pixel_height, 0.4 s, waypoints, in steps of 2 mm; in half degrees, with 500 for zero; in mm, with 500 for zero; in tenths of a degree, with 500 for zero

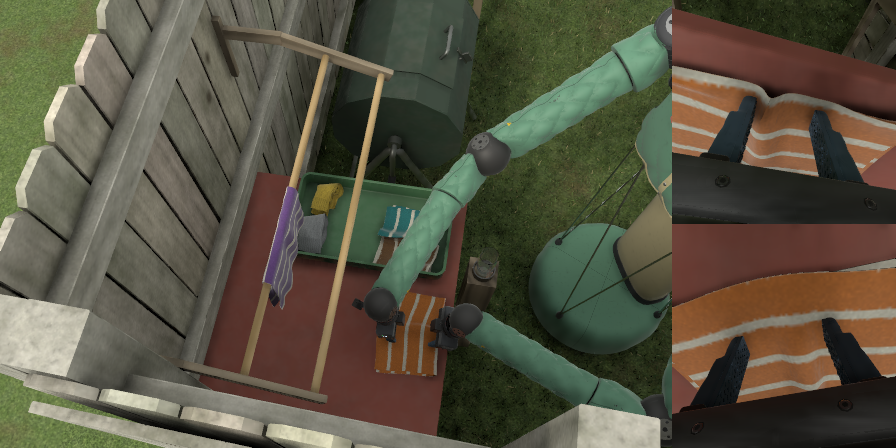R 23 1791 473, 17 99 -3, 17 0 99, 65. L 137 1803 452, -34 94 7, -18 0 -98, 48. Base. Camera 1820, -7 91 41, 100 8 0

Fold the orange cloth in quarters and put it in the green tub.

R393326014 L433334007501500499496 B500500500
